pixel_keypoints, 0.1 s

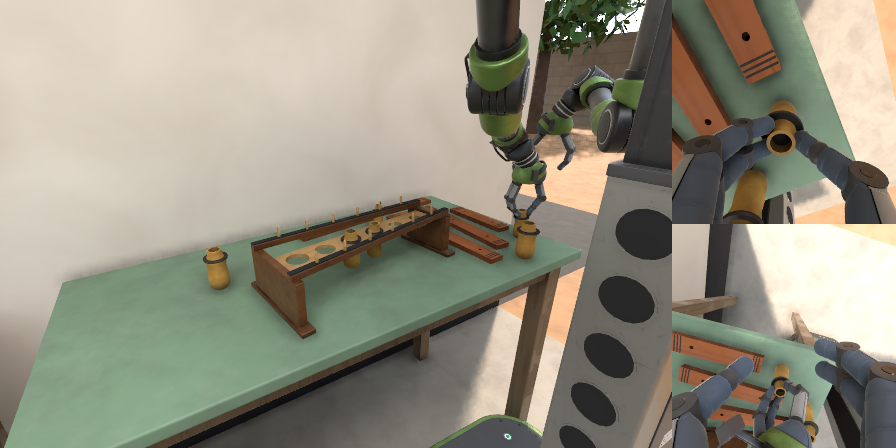R 655 -189 1096, 4 92 38, 75 22 -62, 55, tips 0 -36 145, 12 35 147, -12 36 147. L 560 -40 1062, 5 93 37, 100 -2 -7, 16, tips 0 16 145, 12 -17 147, -12 -16 146. Base. Camera 475, -4 -92 -38

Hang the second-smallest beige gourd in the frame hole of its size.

R717348500694405503725410497t500500500i500501500m500500500 L690413496687473497681472496t500484494i500513495m500513495
